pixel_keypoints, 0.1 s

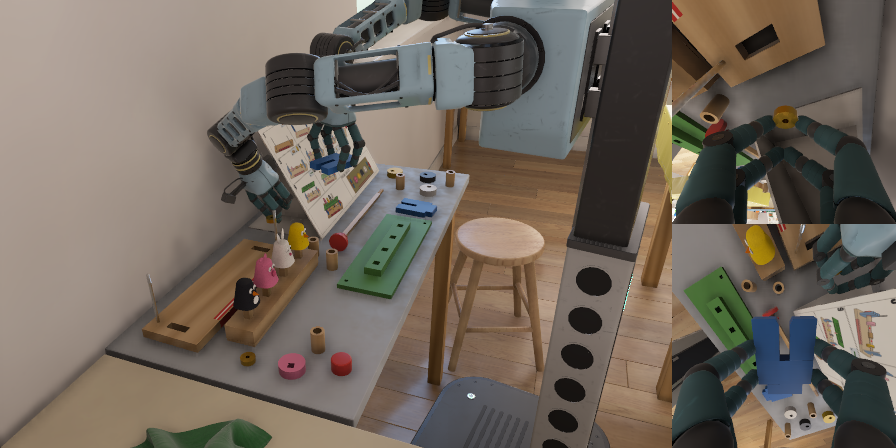R 1 -137 1177, 3 88 47, -66 -33 67, 53, tips 19 -34 130, 19 35 131, -19 35 131, -19 -34 131. L -128 -31 1241, 37 67 64, -66 -30 69, 18, tips 19 18 130, 19 -16 130, -19 -6 127, -19 6 127. Base. Camera 631, -3 -88 -47

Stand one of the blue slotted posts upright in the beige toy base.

R497318500509407504490396496t500536488i500444468m500444469r500554469 L412389472435449470441454477t500489497i500515494m500505497r500495497 B500500500
